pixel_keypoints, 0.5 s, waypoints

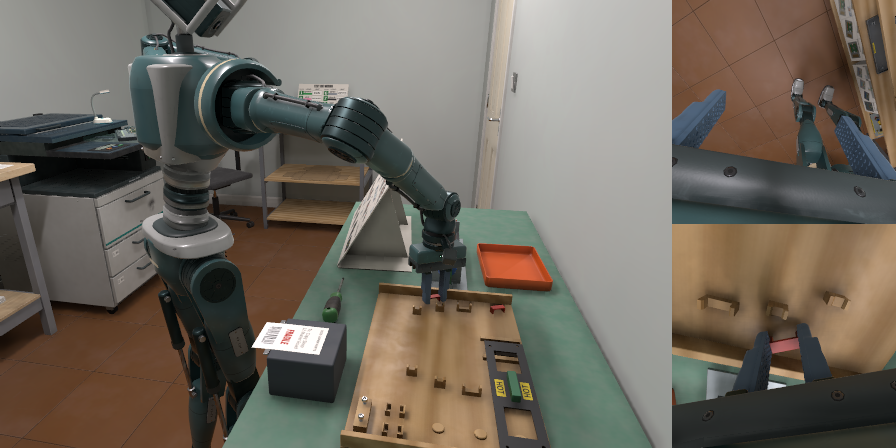R 214 157 1008, 1 94 35, -96 11 -25, 27. L -278 -312 1579, 1 94 35, 62 27 -73, 110. Base. Camera 532, -1 -94 -35

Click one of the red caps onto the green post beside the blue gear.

R606493505606570500598570509 L415308500
